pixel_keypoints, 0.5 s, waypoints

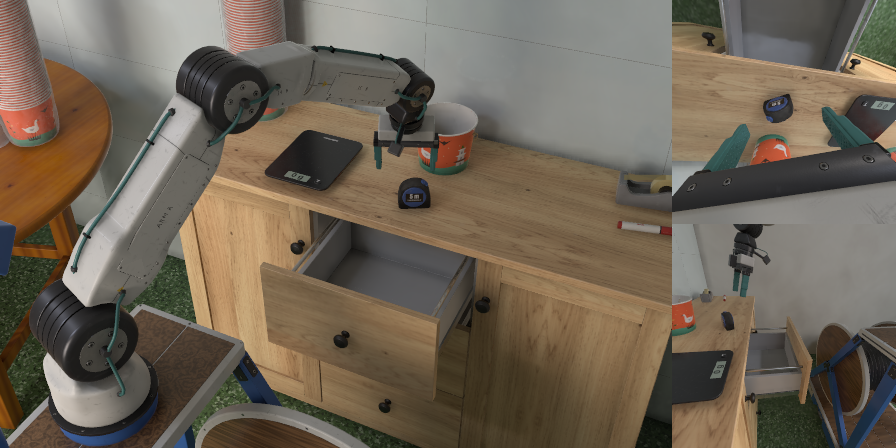R 147 -128 1748, 5 60 80, -100 -3 9, 101. Camera 1948, -3 -78 -62

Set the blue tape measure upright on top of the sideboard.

done
